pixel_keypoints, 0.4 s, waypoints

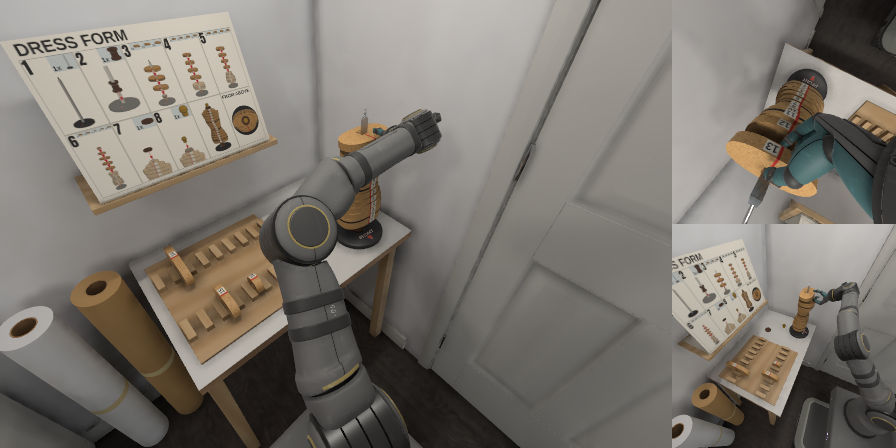R 96 -207 783, -34 -62 70, -3 76 65, 18, tips 13 18 105, 13 61 105, 6 37 62. Base. Camera 717, 0 -74 -67

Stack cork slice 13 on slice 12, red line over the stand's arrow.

R572407511541363497538388503t500500500i500502500m500500500 B500500500
